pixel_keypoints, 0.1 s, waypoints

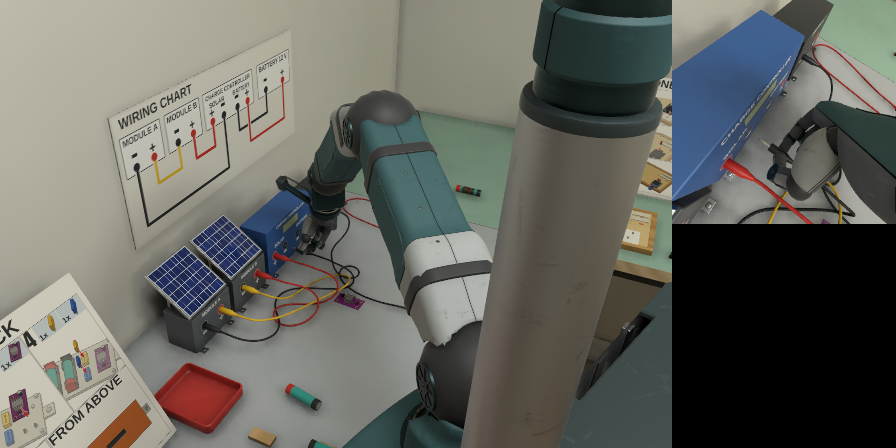R -65 67 1321, -41 86 30, 40 -12 91, 0, tips 19 34 107, 19 53 108, 7 45 63. Base. Camera 811, 0 -84 -54

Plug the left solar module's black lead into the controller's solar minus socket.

R487470505464544505467542505t501517491i504484488m500500501 B500500500
